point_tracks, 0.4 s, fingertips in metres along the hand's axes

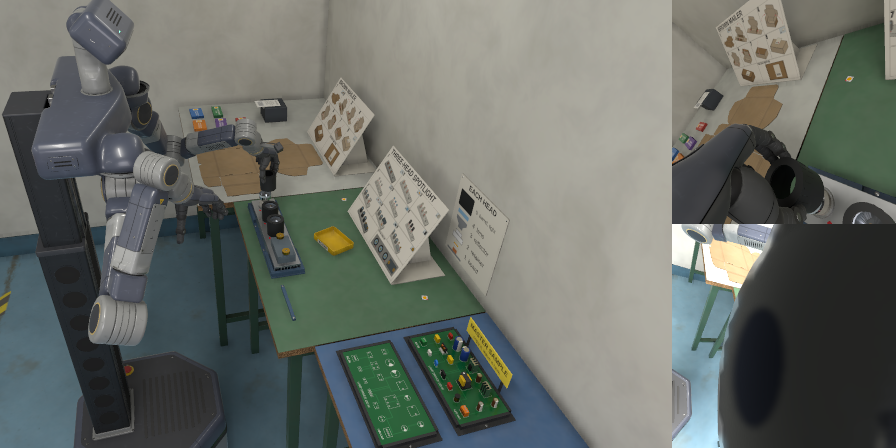R -327 3 1244, -6 81 58, 42 -50 76, 96, tips 15 -12 123, 21 106 124, 4 106 125, -13 107 122, -28 104 102. L -236 -169 1849, -7 81 58, -39 51 -77, 50, tips 16 -15 124, 23 -79 125, 6 -80 125, -11 -43 56, -22 -42 51. Base. Camera 1106, 7 -82 -57
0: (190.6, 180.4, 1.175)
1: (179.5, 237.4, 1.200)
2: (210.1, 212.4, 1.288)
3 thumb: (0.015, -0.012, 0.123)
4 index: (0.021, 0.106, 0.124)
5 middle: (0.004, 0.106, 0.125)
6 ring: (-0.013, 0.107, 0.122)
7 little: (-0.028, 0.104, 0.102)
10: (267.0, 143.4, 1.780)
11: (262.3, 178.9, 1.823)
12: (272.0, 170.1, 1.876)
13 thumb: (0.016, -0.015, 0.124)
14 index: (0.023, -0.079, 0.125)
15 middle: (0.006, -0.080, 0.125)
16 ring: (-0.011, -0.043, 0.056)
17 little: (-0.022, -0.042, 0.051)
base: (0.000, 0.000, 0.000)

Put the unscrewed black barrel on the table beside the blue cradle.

0: (190.7, 180.4, 1.175)
1: (179.6, 237.4, 1.200)
2: (210.1, 212.4, 1.288)
10: (283.6, 146.1, 1.761)
11: (276.3, 179.4, 1.816)
12: (290.1, 175.6, 1.843)
13 thumb: (0.016, -0.028, 0.122)
14 index: (0.023, -0.072, 0.124)
15 middle: (0.006, -0.074, 0.124)
